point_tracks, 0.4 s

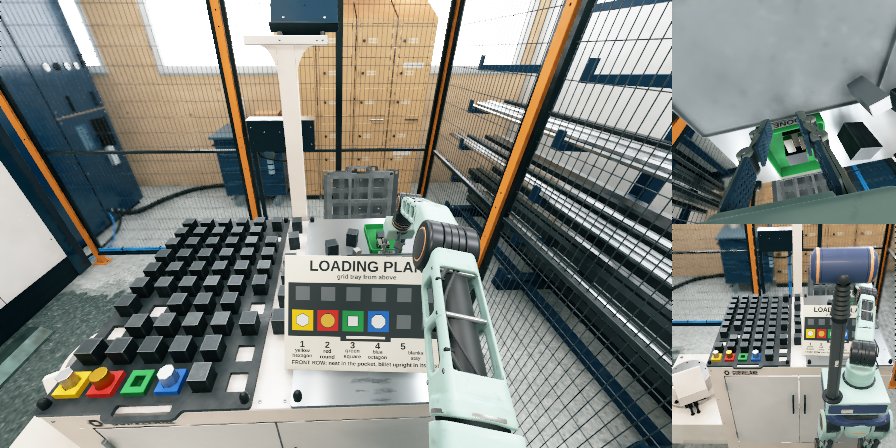R 210 97 1038, -3 56 83, -100 3 -6, 40. Base. Camera 705, 0 -84 -54
0: (396.2, 231.6, 0.939)
1: (397.1, 247.8, 1.040)
2: (381.7, 248.4, 1.037)
base: (0.000, 0.000, 0.000)

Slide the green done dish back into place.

0: (394.4, 236.0, 0.964)
1: (394.9, 249.0, 1.071)
2: (379.9, 249.6, 1.067)
